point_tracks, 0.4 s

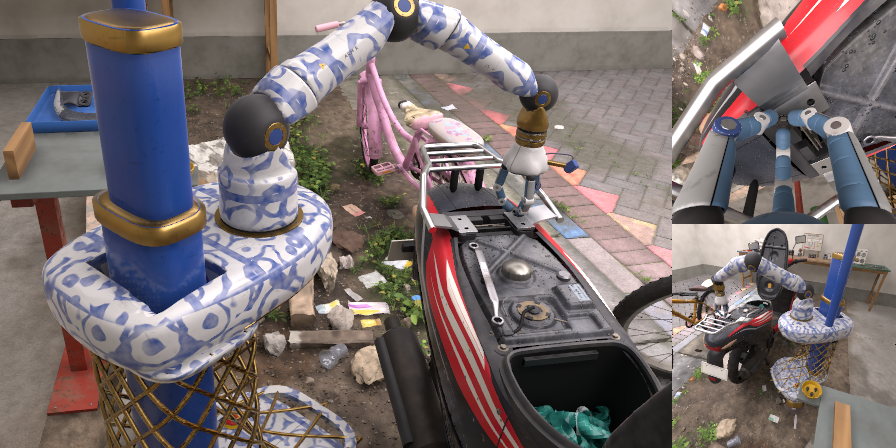R 386 -35 1419, -4 87 49, -81 26 -53, 15, tips 0 -16 146, 13 6 145, -14 7 145. Base. Camera 705, 3 -87 -49
0: (526.0, 154.7, 1.361)
1: (521.5, 204.6, 1.428)
2: (510.6, 208.7, 1.410)
3: (0.000, -0.016, 0.146)
4: (0.013, 0.006, 0.145)
5: (-0.014, 0.007, 0.145)
base: (0.000, 0.000, 0.000)

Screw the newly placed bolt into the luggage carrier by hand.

0: (527.0, 150.7, 1.356)
1: (517.2, 199.0, 1.431)
2: (516.7, 207.3, 1.396)
3: (0.000, -0.018, 0.146)
4: (0.016, 0.009, 0.146)
5: (-0.015, 0.008, 0.146)
